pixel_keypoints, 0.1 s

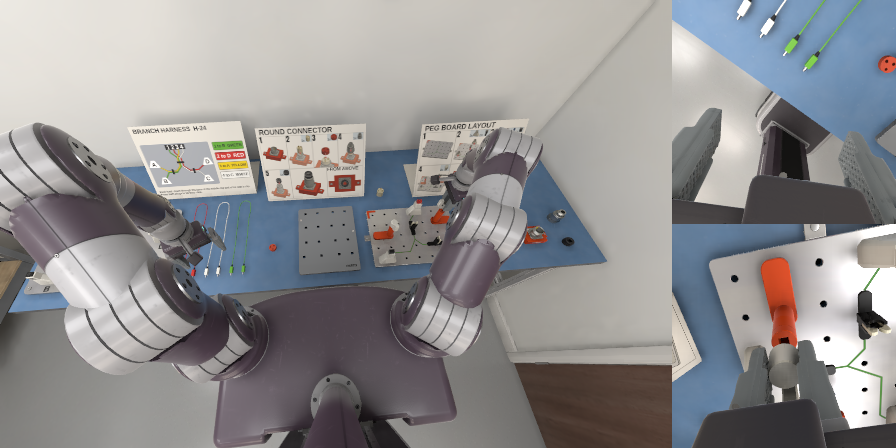R 408 -72 903, 0 48 87, 9 87 -48, 23. L -376 87 697, 0 49 87, 85 -46 26, 94. Base. Camera 877, 0 -49 -87

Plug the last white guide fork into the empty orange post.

R622441508607467501608475513 L345516500 B500500500
